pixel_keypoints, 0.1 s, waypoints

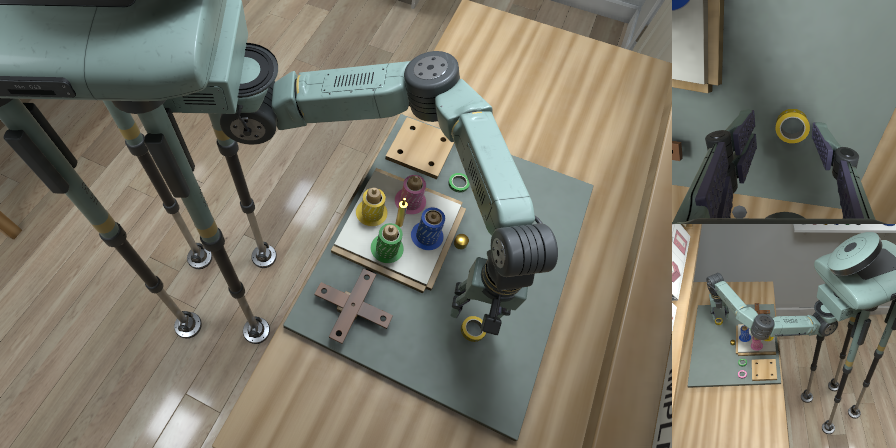R 253 152 913, -1 47 88, 96 25 -12, 58. Base. Camera 1819, 0 -48 -88

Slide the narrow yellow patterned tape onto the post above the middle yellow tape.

R660608513620635511663652510 B500500500
